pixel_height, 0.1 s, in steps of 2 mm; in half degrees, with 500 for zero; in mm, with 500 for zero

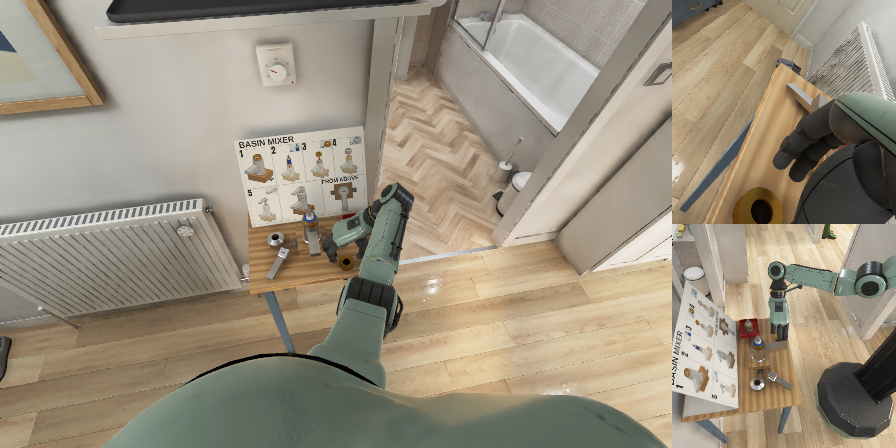R 33 849 523, -1 100 -1, -100 -2 -7, 60, tips 20 16 149, 31 96 150, 9 95 150, -13 48 79. Camera 1758, 0 80 61, 100 0 0

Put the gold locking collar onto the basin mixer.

R346255454500500499485t500513499i499492499m499493499r500501497
